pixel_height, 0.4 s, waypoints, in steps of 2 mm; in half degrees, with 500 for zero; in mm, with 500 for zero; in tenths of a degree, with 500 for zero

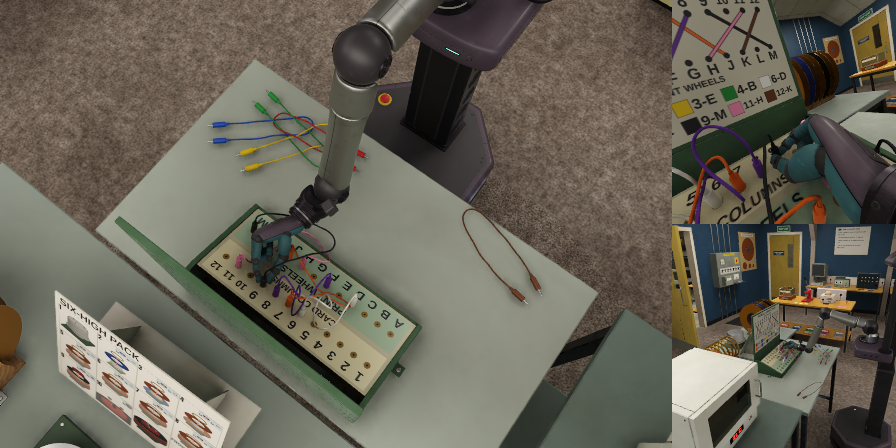R -156 1268 316, -18 39 -90, -94 -35 3, 0, tips 23 40 123, 17 59 126, 6 45 63, -10 43 56, -22 42 51. Base. Camera 2192, -1 95 32, 100 1 0

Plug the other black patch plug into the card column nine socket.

R265279456502500501500t495520491i503476490m500499500r500500500l500500501 B500500500
